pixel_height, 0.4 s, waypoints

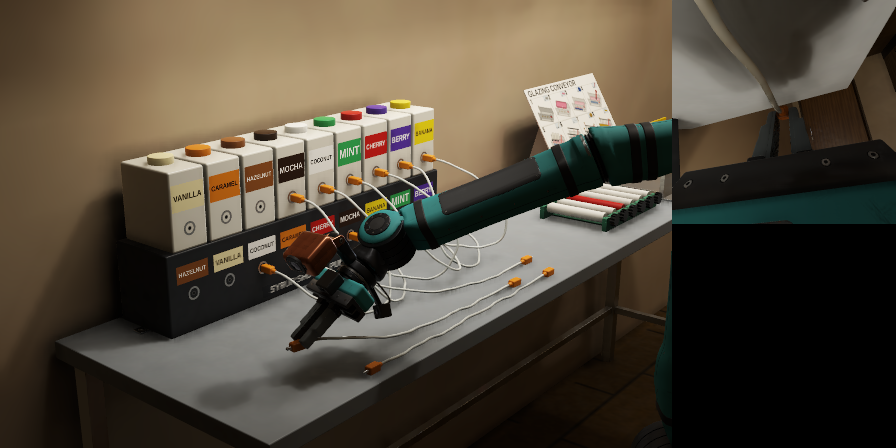R -64 635 1407, -65 59 -48, 60 0 -80, 14. Camera 700, 0 30 95, 100 2 0

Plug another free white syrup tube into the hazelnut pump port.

R264317077500569502486
